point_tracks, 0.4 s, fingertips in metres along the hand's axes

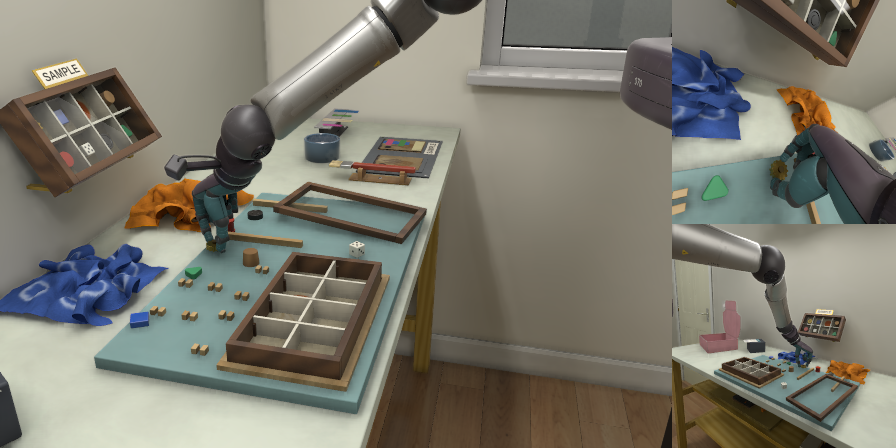R -201 26 1038, 1 91 41, -60 -33 73, 14, tips 15 27 124, 15 68 125, 7 43 70, -10 40 63, -21 39 56. Base. Camera 1309, -1 -91 -41
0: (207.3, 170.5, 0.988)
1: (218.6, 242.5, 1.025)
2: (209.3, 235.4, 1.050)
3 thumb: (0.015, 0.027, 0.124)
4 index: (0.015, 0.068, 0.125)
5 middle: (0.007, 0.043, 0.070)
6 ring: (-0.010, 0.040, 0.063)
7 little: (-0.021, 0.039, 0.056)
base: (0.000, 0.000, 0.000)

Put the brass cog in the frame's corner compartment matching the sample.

0: (210.6, 149.9, 0.929)
1: (220.4, 225.6, 0.972)
2: (214.5, 221.3, 0.987)
3 thumb: (0.015, 0.035, 0.123)
4 index: (0.016, 0.060, 0.124)
5 middle: (0.007, 0.043, 0.065)
6 ring: (-0.010, 0.041, 0.059)
7 little: (-0.021, 0.040, 0.053)
